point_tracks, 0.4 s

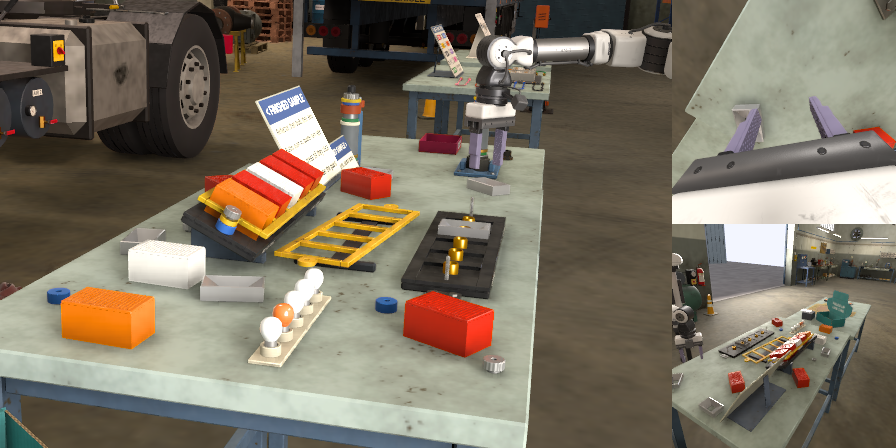R 312 -131 1908, -5 97 24, -73 13 -68, 68. Base. Camera 427, 4 -97 -25
0: (490.7, 102.3, 1.878)
1: (498.1, 158.3, 1.938)
2: (472.1, 161.9, 1.878)
base: (0.000, 0.000, 0.000)

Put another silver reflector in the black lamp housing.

0: (493.7, 107.4, 1.964)
1: (503.2, 161.3, 2.018)
2: (473.1, 163.8, 1.970)
